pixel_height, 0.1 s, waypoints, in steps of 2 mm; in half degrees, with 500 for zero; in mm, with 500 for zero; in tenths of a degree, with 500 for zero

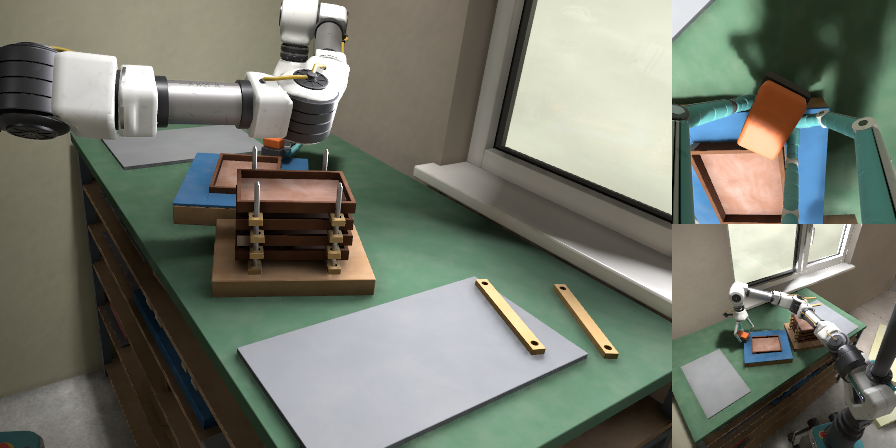R -83 431 1231, -5 100 -5, 86 2 -51, 35, tips 0 -42 199, 5 14 194, -4 15 194. Base. Camera 1290, 4 44 90, 100 -8 0

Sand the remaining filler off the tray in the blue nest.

R282152430500500500486t500535491i485481490m509476493 B500500500
